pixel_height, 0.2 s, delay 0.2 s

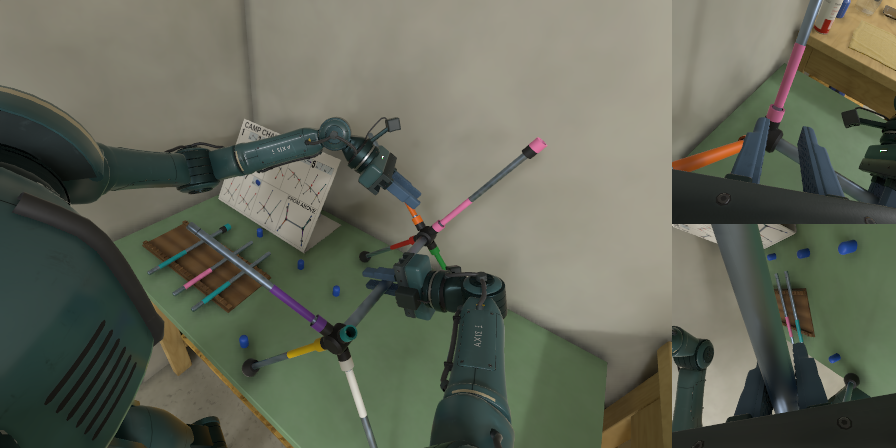R 109 462 425, -73 44 53, 35 90 -26, 18. L 192 350 554, 83 51 -24, -26 -4 -96, 28. Base. Camera 677, 5 61 79, 100 -8 0

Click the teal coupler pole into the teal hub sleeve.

R371280207500500500482 L360206281493478523500 B500500500
